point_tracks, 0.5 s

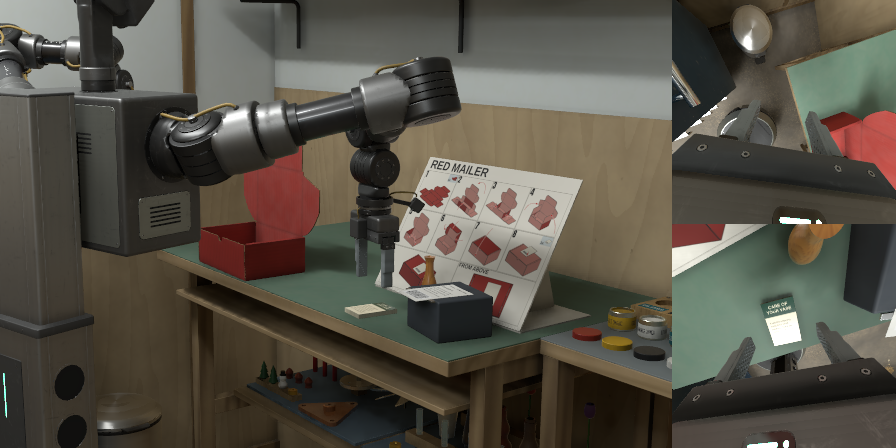R 72 98 1912, 0 98 19, 46 17 -87, 86. L -481 -129 2395, 16 91 38, 98 -19 5, 64. Base. Camera 530, 0 -98 -19
0: (373.5, 212.4, 1.890)
1: (359.7, 268.6, 1.959)
2: (387.0, 280.5, 1.866)
10: (121.3, 121.1, 2.349)
11: (150.8, 165.5, 2.397)
12: (115.9, 172.1, 2.393)
base: (0.000, 0.000, 0.000)

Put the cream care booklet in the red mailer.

0: (370.6, 241.6, 1.901)
1: (361.6, 299.0, 1.952)
2: (378.9, 307.0, 1.894)
10: (121.2, 121.2, 2.349)
11: (150.7, 165.6, 2.397)
12: (115.8, 172.2, 2.393)
